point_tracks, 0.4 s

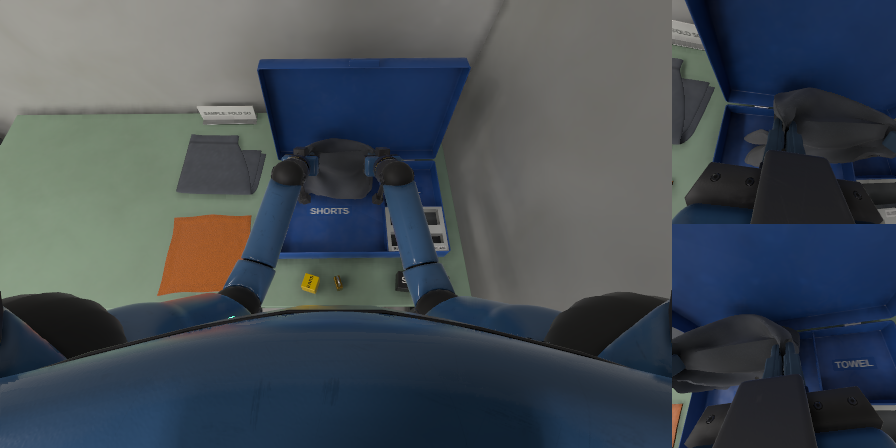R 111 -199 910, -14 -40 91, 99 -6 13, 7. L -81 -199 910, 14 -40 91, 99 6 -12, 7. Base. Head 0 66. Camera 967, 0 -41 -91
0: (383.3, 166.2, 0.802)
1: (367.7, 157.1, 0.909)
2: (376.3, 156.9, 0.912)
10: (298.2, 165.7, 0.801)
11: (312.4, 156.9, 0.908)
12: (303.7, 156.7, 0.912)
base: (0.000, 0.000, 0.000)
head: (0.000, 1.148)

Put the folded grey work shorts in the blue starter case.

0: (384.0, 178.6, 0.794)
1: (368.5, 168.1, 0.902)
2: (376.6, 167.9, 0.905)
10: (297.7, 178.3, 0.793)
11: (312.0, 167.9, 0.901)
12: (303.2, 167.6, 0.904)
head: (0.002, 1.146)
